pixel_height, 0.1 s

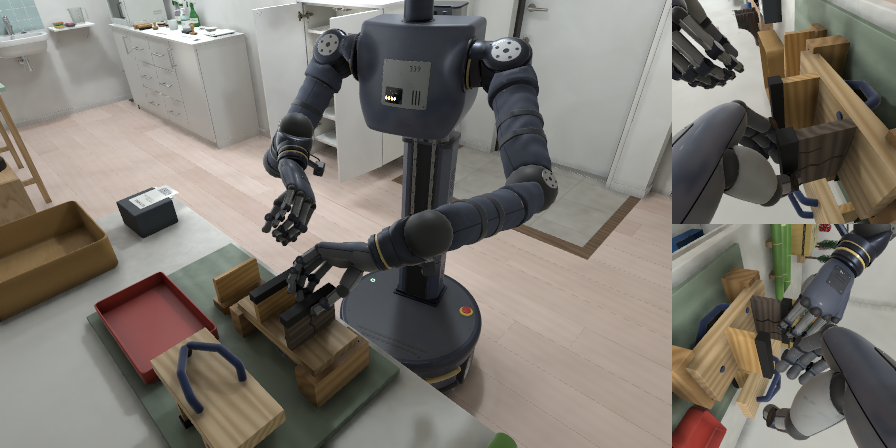R -137 460 671, -58 60 -54, 68 0 -73, 37, tips 15 21 124, 21 73 125, 4 73 125, -12 73 122, -28 75 109. L -68 501 521, -65 57 -50, 64 4 -77, 16, tips 16 -31 125, 21 -62 125, 4 -62 125, -12 -74 122, -28 -75 109. Base. Camera 661, -3 55 83, 100 5 0

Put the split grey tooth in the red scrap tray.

R283236201500500500499t500500499i500499500m500499499r500500500l500500500 L312294182500500500485t499496499i500503499m500502499r500500500l500500500 B500500500
